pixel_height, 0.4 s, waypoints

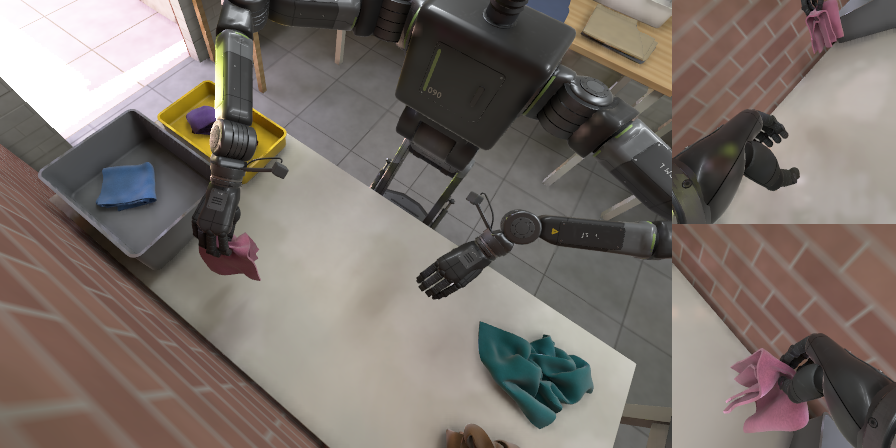R -186 667 256, -7 96 -26, -24 -27 -93, 6, tips 10 42 122, 22 62 125, 4 63 126, -13 58 122, -27 57 109. L 283 739 215, -21 97 -12, 83 24 49, 49, tips 15 -15 124, 21 -79 125, 4 -80 126, -13 -79 121, -27 -82 109. Base. Camera 892, 6 90 42, 100 -7 0

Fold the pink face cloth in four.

R223244214499518501494t509527486i498481492m500488495r501494498l500500500 L431275152500500500501t500500500i500501500m500500500r500501500l500501500 B500500500
